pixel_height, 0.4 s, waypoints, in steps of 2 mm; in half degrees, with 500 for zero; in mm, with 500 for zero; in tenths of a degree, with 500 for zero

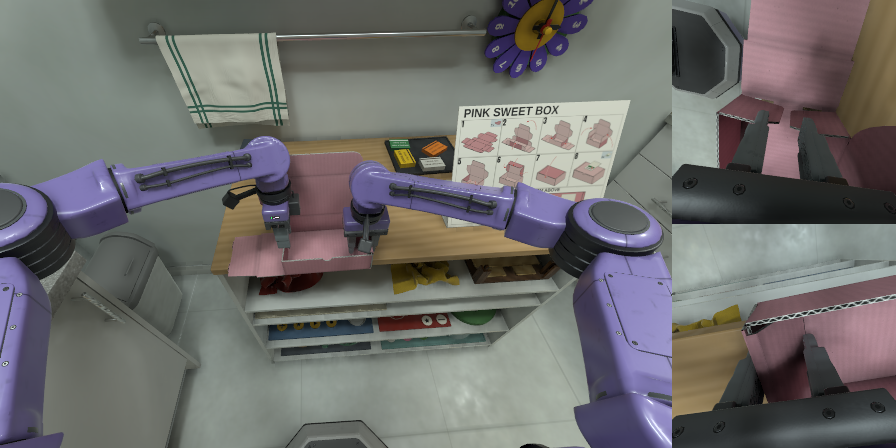R 61 561 412, -1 100 6, -100 -1 -8, 41. L -121 522 411, 1 100 -6, -8 6 99, 33. Base. Camera 1441, 0 76 65, 100 0 0

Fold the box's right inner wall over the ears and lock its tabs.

R364245436500500499479 L283239452499500501502 B500500500
